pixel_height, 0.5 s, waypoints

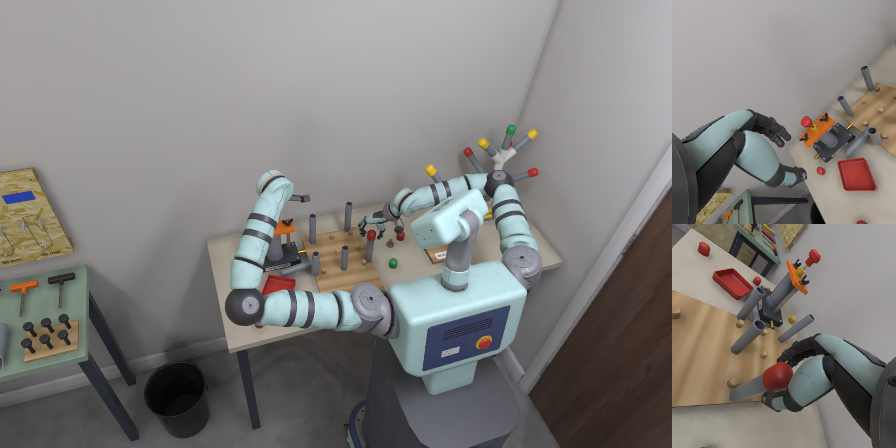R 166 1270 1178, -1 100 -1, -95 -1 32, 40, tips 12 13 104, 20 65 105, 5 65 105. L -138 998 1003, 0 100 0, 31 0 -95, 41, tips 13 -12 105, 20 -66 105, 5 -66 105. Base. Camera 1417, 2 72 69, 100 -3 0

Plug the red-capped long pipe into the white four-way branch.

R371233154501500499487t501507500i500496500m500497499 L274211418500500500501t500500500 B500500500
